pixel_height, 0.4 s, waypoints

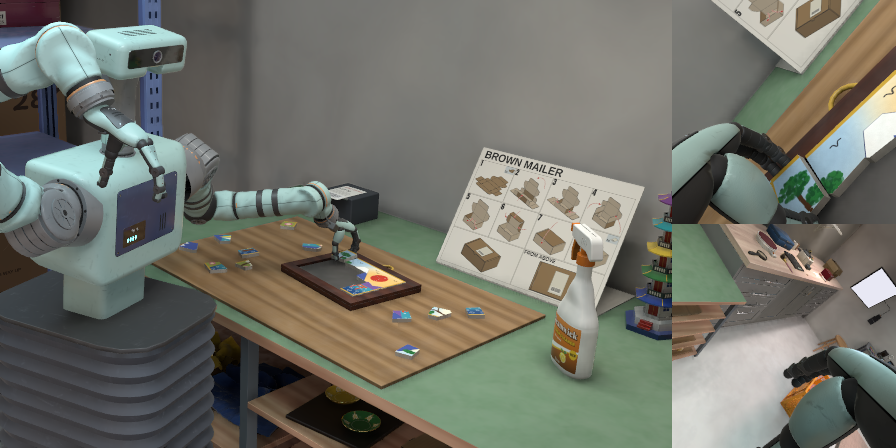R -268 369 1215, 0 100 0, 90 0 -44, 81, tips 13 -10 103, 18 89 104, 3 90 105. L 64 830 2223, 6 99 8, -74 10 -66, 45, tips 13 -10 105, 18 -67 105, 3 -68 105. Base. Camera 874, 2 32 95, 100 -5 0

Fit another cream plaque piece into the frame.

R130186505500500500500 L345254040500500500486t501489499i500506499m500506499 B500500500
